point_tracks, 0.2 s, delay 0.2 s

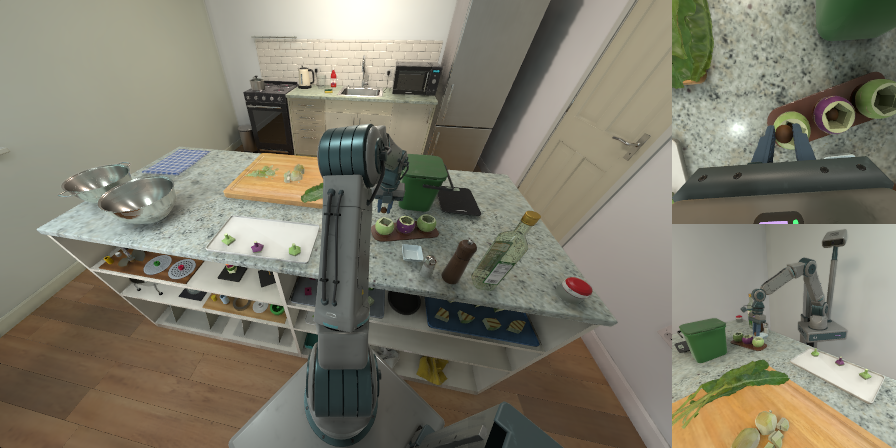R 184 -56 859, 4 62 78, 99 10 -13, 24. Base. Head -45 42. Camera 638, 0 -74 -67
0: (387.5, 184.6, 0.765)
1: (377.1, 207.8, 0.862)
2: (388.8, 208.9, 0.856)
base: (0.000, 0.000, 0.000)
head: (-0.778, 0.730)

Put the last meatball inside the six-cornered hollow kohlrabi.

0: (420.1, 182.5, 0.760)
1: (406.2, 206.1, 0.856)
2: (417.9, 207.3, 0.850)
